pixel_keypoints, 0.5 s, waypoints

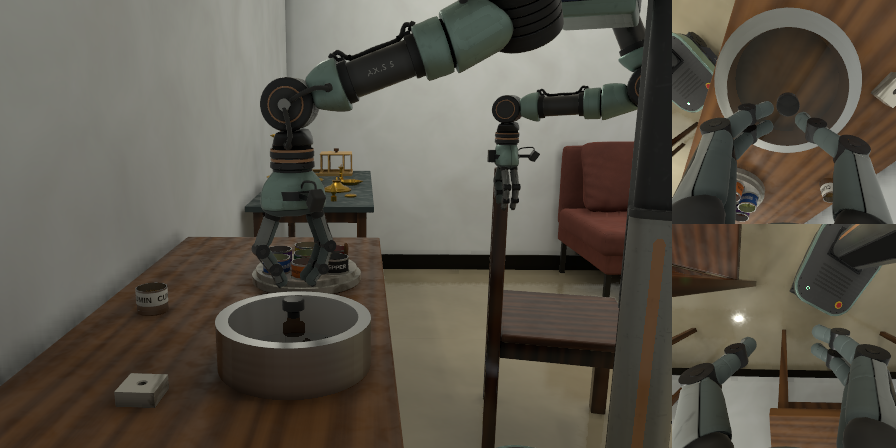R 435 -60 1526, 1 98 21, 3 21 -98, 61, tips 0 -40 145, 12 39 146, -12 39 147. L -57 70 827, 1 98 22, -90 10 -41, 24, tips 0 21 145, 12 -20 147, -12 -20 147. Base. Camera 373, -1 -98 -21

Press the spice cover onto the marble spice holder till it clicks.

R668395500661460503670468498t500499500i500501500m500500500 L456460501442588499474581502t500500500i500500500m500500500 B500500500
